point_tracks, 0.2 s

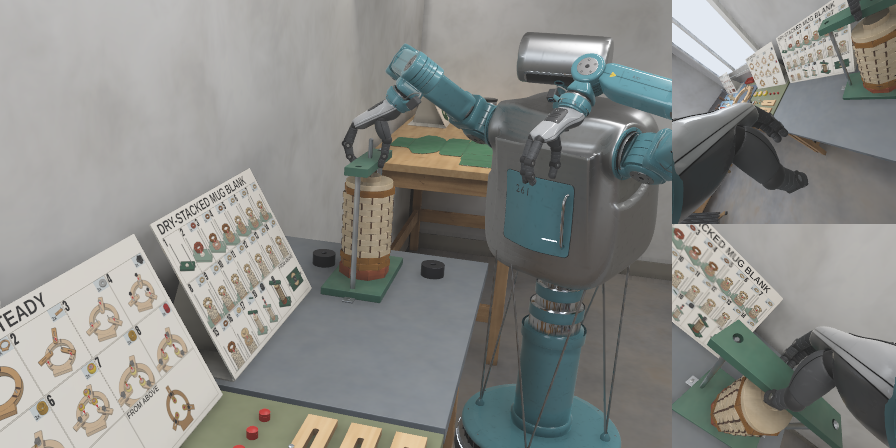R 68 -139 1587, -4 95 31, -96 -12 25, 44, tips 15 17 124, 21 75 125, 4 76 125. L 413 -99 1464, -4 95 31, 78 -17 60, 63, tips 15 -8 124, 21 -86 126, 5 -86 126. Base. Camera 652, 4 -95 -31
0: (369.1, 104.7, 1.550)
1: (380.2, 161.0, 1.580)
2: (351.9, 158.0, 1.595)
3: (0.015, 0.017, 0.124)
4: (0.021, 0.075, 0.125)
5: (0.004, 0.076, 0.125)
10: (547.3, 114.5, 1.426)
11: (552.1, 171.2, 1.489)
12: (527.0, 176.4, 1.439)
13: (0.015, -0.008, 0.124)
14: (0.021, -0.086, 0.126)
15: (0.005, -0.086, 0.126)
base: (0.000, 0.000, 0.000)

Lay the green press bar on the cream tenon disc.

0: (368.7, 111.0, 1.554)
1: (376.6, 166.7, 1.586)
2: (354.9, 164.3, 1.598)
3: (0.017, 0.046, 0.116)
4: (0.020, 0.055, 0.121)
5: (0.004, 0.065, 0.122)
10: (547.3, 114.5, 1.426)
11: (552.2, 171.2, 1.489)
12: (526.9, 176.4, 1.439)
13: (0.015, -0.007, 0.124)
